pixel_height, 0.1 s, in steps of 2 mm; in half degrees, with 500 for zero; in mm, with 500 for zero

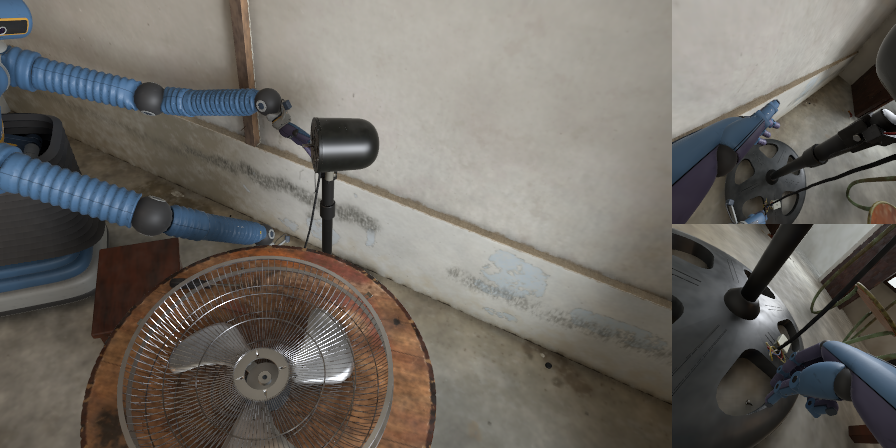R -160 1530 1080, -2 100 -5, 43 -3 -90, 9, tips 16 34 144, 23 58 142, 6 58 142, -9 28 62. L -56 968 1153, 15 49 -86, -80 -45 -40, 5, tips 62 -120 84, 26 -137 132, -5 -143 138, -21 -132 135. Camera 1616, 3 73 68, 100 -5 0

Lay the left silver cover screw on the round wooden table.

R277290033499502501501t500500500m500499500r500500500 L303166325500500500501t500499500m500500500r500499500
